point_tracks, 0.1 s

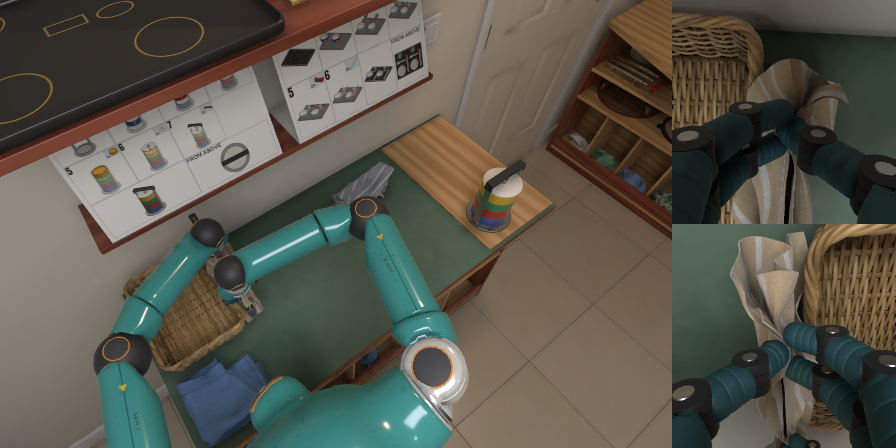R -244 171 1106, -14 31 94, -82 50 -28, 0, tips 0 -6 146, 12 8 147, -12 7 148. L -334 67 1179, -22 19 96, 81 -51 28, 0, tips 0 5 145, 12 -3 146, -12 -5 147. Base. Camera 1148, -3 -56 -83
0: (235.3, 281.9, 0.993)
1: (242.5, 288.2, 1.109)
2: (235.6, 292.5, 1.103)
3: (0.000, -0.006, 0.146)
4: (0.012, 0.008, 0.147)
5: (-0.012, 0.007, 0.148)
10: (209.4, 241.2, 1.064)
11: (215.4, 245.8, 1.182)
12: (208.8, 249.7, 1.177)
13: (0.000, 0.005, 0.145)
14: (0.012, -0.003, 0.146)
15: (-0.012, -0.005, 0.147)
base: (0.000, 0.000, 0.000)

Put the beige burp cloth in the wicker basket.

0: (224.9, 288.3, 1.000)
1: (233.1, 294.6, 1.116)
2: (226.1, 298.9, 1.110)
3: (0.000, 0.026, 0.124)
4: (0.012, -0.016, 0.133)
5: (-0.012, -0.021, 0.132)
10: (199.1, 246.8, 1.074)
11: (205.7, 250.0, 1.192)
12: (199.2, 253.9, 1.186)
13: (0.000, -0.024, 0.125)
14: (0.012, 0.020, 0.132)
15: (-0.012, 0.021, 0.132)
